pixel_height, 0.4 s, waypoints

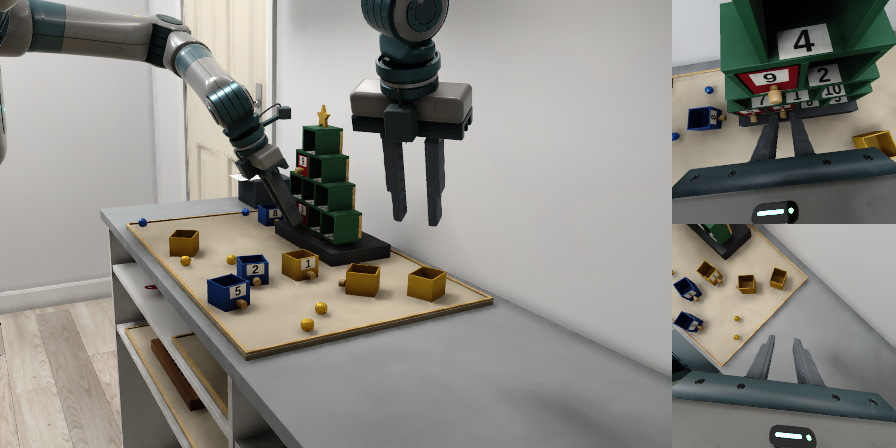R 108 188 763, 16 93 34, 91 0 -42, 34. L -79 323 1232, 43 87 25, 50 0 -86, 21. Base. Camera 395, 1 26 96, 100 -3 0

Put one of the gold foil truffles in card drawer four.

R416210207 L236219081488520526500 B500500500
